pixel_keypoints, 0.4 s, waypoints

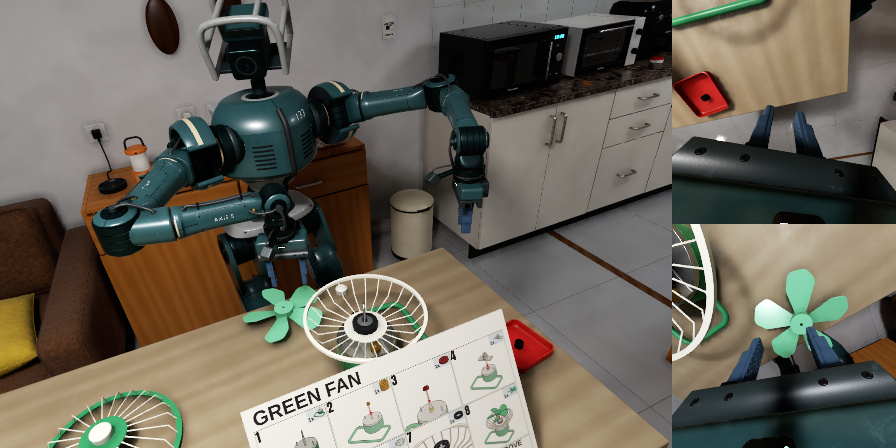R -108 129 1014, 9 85 52, -100 9 3, 60. L 305 0 1036, 9 85 52, 6 -53 85, 28. Base. Camera 759, -9 -85 -52

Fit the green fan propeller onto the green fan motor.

R437546560461600565429612548 L630431500 B500500500
